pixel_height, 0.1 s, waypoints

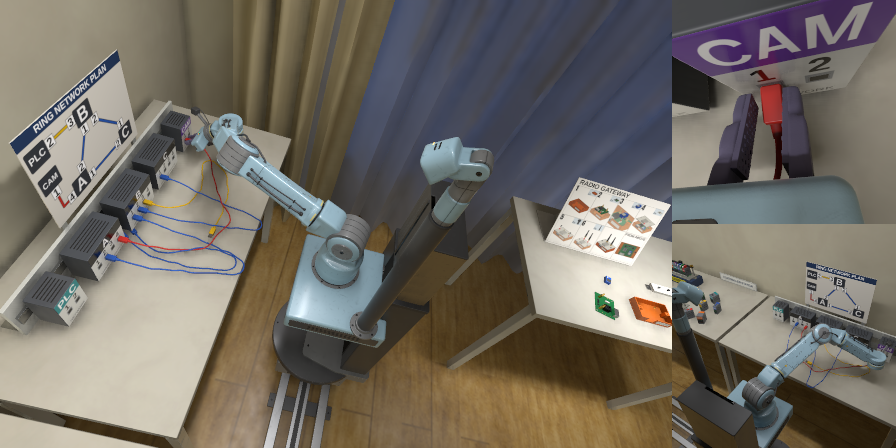R -338 1038 1141, -81 57 14, 17 0 99, 21. Base. Camera 1105, 18 77 61, 97 -22 0

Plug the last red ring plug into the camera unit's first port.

R191136077500501500500 B500500500
